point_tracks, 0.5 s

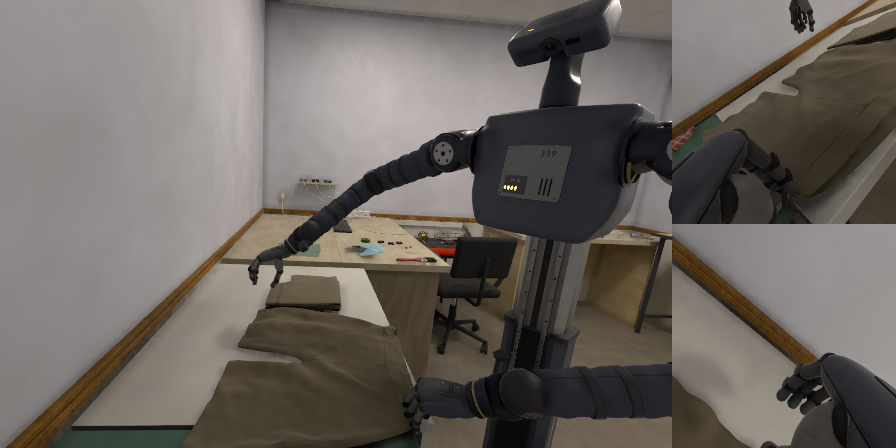R -233 189 1012, -26 95 17, -96 -23 -18, 42, tips 15 18 124, 21 75 125, 4 76 125, -13 76 122, -28 78 109. L 174 397 649, -27 84 47, 88 42 -24, 0, tips 11 -51 120, 21 -55 126, 4 -59 128, -13 -47 122, -28 -49 109. Base. Camera 532, 6 -98 -20
0: (271.6, 246.5, 0.992)
1: (272.6, 283.0, 1.018)
2: (253.5, 279.2, 1.007)
3: (0.015, 0.018, 0.124)
4: (0.021, 0.075, 0.125)
5: (0.004, 0.076, 0.125)
6: (-0.013, 0.076, 0.122)
7: (-0.028, 0.078, 0.109)
10: (443.7, 378.8, 0.592)
11: (423.1, 416.5, 0.646)
12: (414.0, 411.1, 0.651)
13: (0.011, -0.051, 0.120)
14: (0.021, -0.055, 0.126)
15: (0.004, -0.059, 0.128)
16: (-0.013, -0.047, 0.122)
17: (-0.028, -0.049, 0.109)
base: (0.000, 0.000, 0.000)

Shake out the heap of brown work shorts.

0: (276.2, 244.4, 1.021)
1: (277.0, 280.0, 1.046)
2: (258.6, 276.0, 1.037)
4: (0.021, 0.076, 0.125)
10: (436.8, 374.3, 0.604)
11: (417.5, 411.5, 0.659)
12: (408.7, 406.0, 0.664)
13: (0.020, -0.073, 0.107)
14: (0.020, -0.033, 0.116)
15: (0.005, -0.043, 0.120)
base: (0.000, 0.000, 0.029)
